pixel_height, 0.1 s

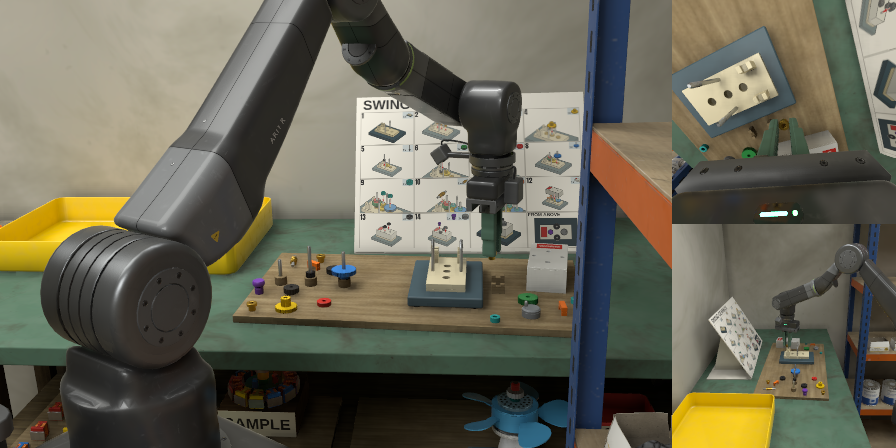R 230 401 1144, 2 100 2, 48 -3 88, 15. Base. Camera 467, -1 30 96, 100 4 0

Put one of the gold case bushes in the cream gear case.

R474229099504507497485 B500500500
